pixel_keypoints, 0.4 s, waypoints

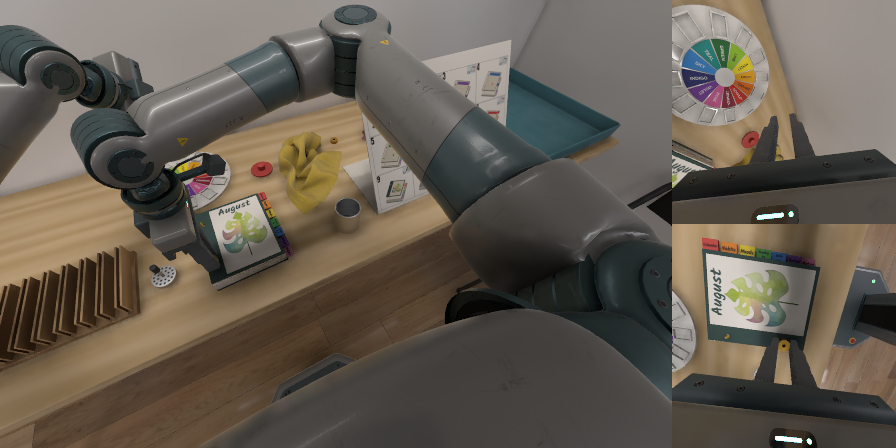R -245 67 501, -1 58 81, 45 73 -52, 20. L -349 -240 595, 17 -12 98, -19 -98 -8, 22. Base. Head -27 54. Camera 505, 0 -58 -81

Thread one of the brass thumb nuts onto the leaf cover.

R345497506374545495376557515 L301317500347330500351357500 B500500500
